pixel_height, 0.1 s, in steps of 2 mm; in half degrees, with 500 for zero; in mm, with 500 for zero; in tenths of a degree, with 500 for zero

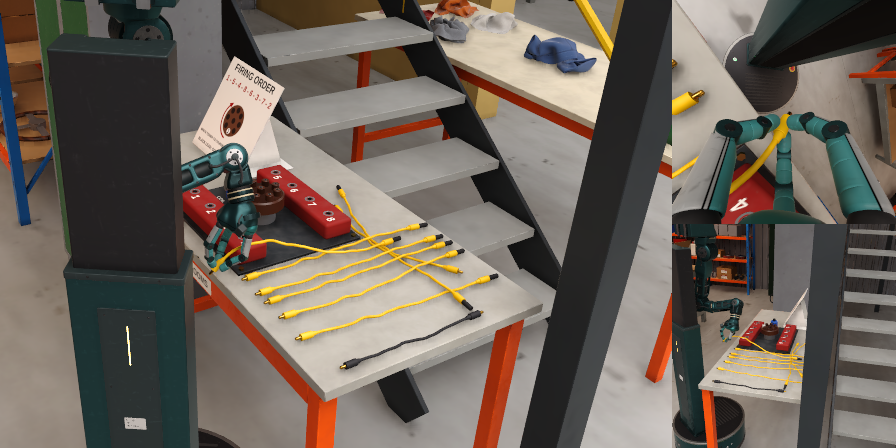R -210 1025 1582, -37 90 -23, -87 -25 42, 11, tips 0 -14 151, 11 6 151, -12 7 151. Base. Camera 1952, 3 50 87, 100 -6 0

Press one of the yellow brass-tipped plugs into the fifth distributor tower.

R223239483512495489504t499525484i474484479m528480476 B500500500
